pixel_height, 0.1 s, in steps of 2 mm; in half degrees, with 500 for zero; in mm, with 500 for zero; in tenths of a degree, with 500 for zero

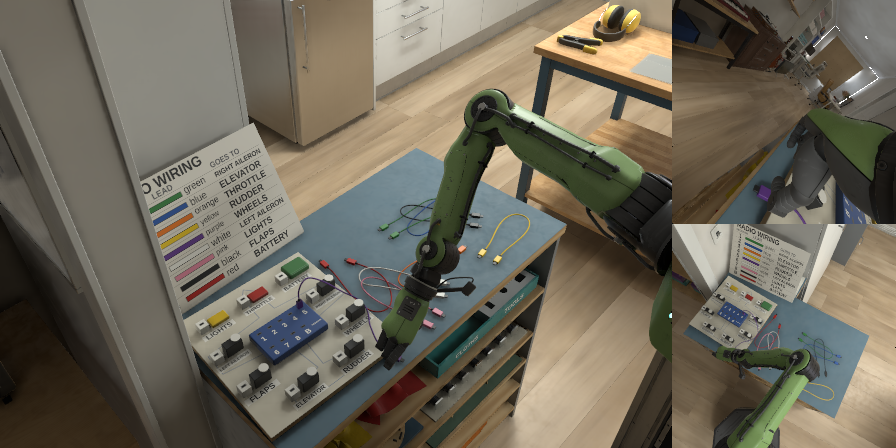R 73 1016 760, -25 97 -4, -47 -16 -87, 30, tips 17 15 109, 16 76 108, 6 43 74, -10 40 66. Base. Camera 1941, -3 66 75, 100 4 0

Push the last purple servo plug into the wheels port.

R395355463490489489486t500510497i501488500m500500499r500500500 B500500500
